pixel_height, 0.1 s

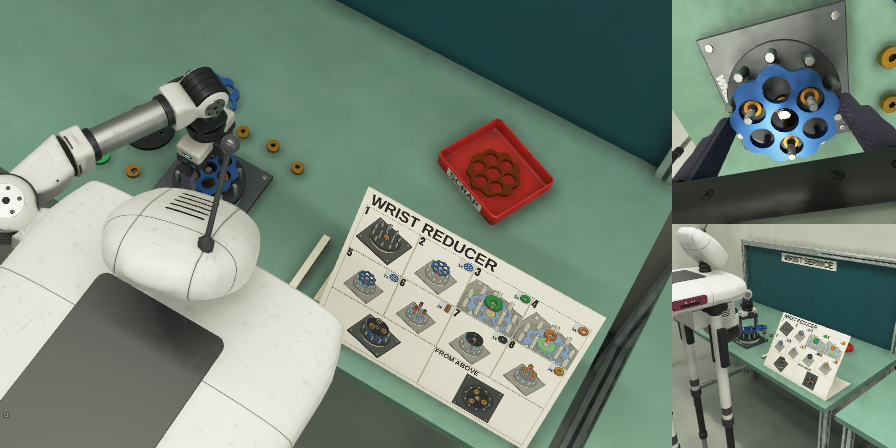R -101 1705 1035, 0 100 0, 51 0 86, 103. Base. Camera 1791, 7 88 48, 100 -7 0

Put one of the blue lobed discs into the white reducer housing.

R207166081500500500490 B500500500
